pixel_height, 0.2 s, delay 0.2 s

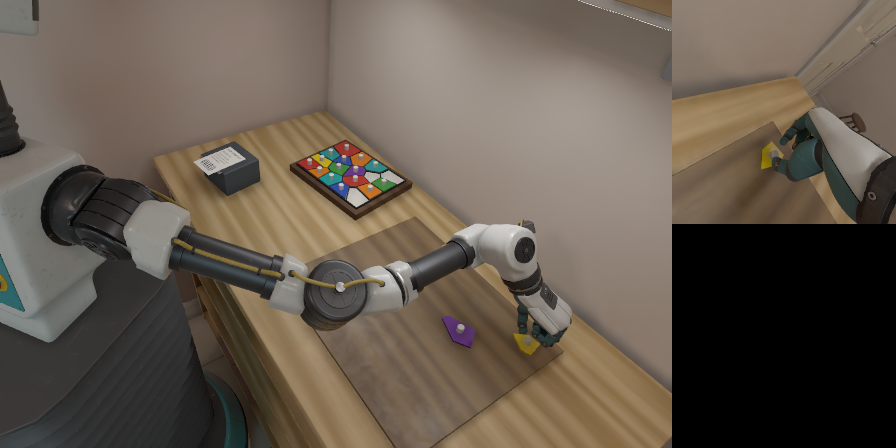R 413 723 489, 0 100 0, 87 0 -49, 11, tips 15 29 125, 15 65 125, 6 43 74, -9 40 66, -22 39 59. Base. Camera 772, 3 68 73, 100 -4 0

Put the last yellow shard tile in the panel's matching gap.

R528337031500500500490t500508500i500495501m500500499r500500500l500500500 B500500500
